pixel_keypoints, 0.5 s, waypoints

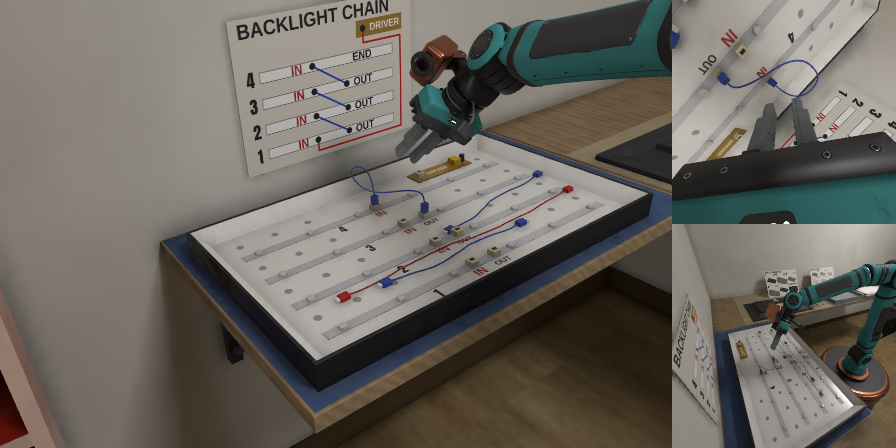R 126 -124 1034, -55 54 64, -84 -30 -46, 21. Camera 554, -7 -87 -48

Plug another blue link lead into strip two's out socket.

R645309518603400476585377491
